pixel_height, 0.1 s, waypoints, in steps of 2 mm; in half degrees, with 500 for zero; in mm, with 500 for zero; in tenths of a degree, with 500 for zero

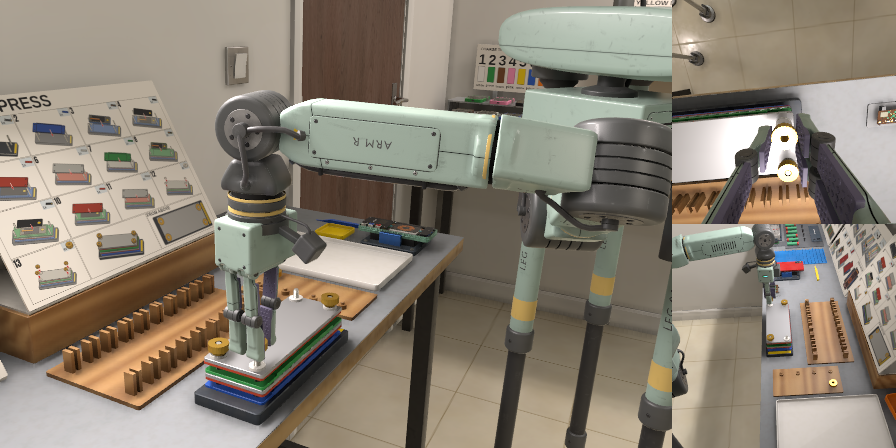R -81 355 668, 0 100 0, -54 0 -84, 24. Base. Camera 1306, 1 31 95, 100 -3 0

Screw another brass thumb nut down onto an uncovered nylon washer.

R256335475500500500488 B500500500
